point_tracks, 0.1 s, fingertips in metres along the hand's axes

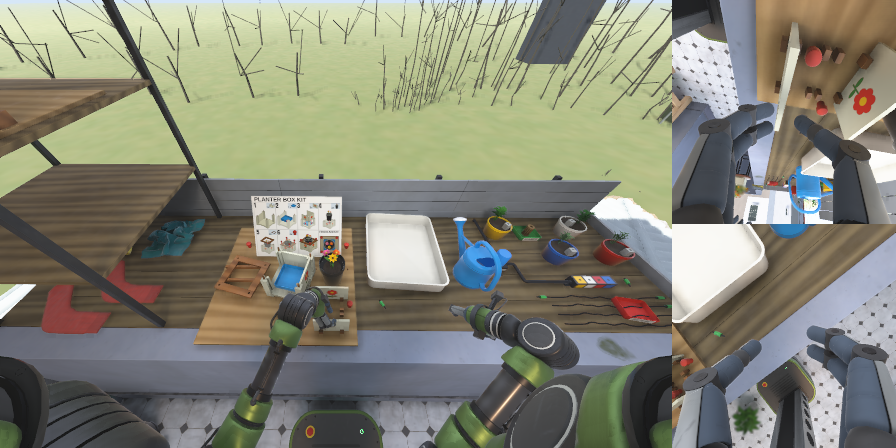R 390 284 662, 18 38 91, 83 44 -34, 50, tips 0 -34 145, 12 33 146, -12 33 146. L -21 321 785, 39 64 66, -7 -69 72, 22, tips 0 20 145, 12 -19 147, -12 -19 147. Base. Head 0 46. Camera 928, 0 -70 -72
0: (484.3, 319.8, 0.553)
1: (454.9, 312.3, 0.674)
2: (479.3, 326.0, 0.650)
3 thumb: (0.000, -0.034, 0.145)
4 index: (0.012, 0.033, 0.146)
5 middle: (-0.012, 0.033, 0.146)
10: (313.3, 300.5, 0.705)
11: (328.7, 308.8, 0.800)
12: (329.3, 320.6, 0.770)
13 thumb: (0.000, 0.020, 0.145)
14 index: (0.012, -0.019, 0.147)
15 middle: (-0.012, -0.019, 0.147)
base: (0.000, 0.000, 0.000)
head: (-0.001, 0.798)

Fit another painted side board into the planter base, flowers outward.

0: (484.1, 319.7, 0.553)
1: (454.7, 312.2, 0.674)
2: (479.3, 326.0, 0.650)
10: (315.7, 302.6, 0.711)
11: (329.6, 310.9, 0.806)
12: (329.3, 322.9, 0.777)
13 thumb: (0.000, 0.021, 0.145)
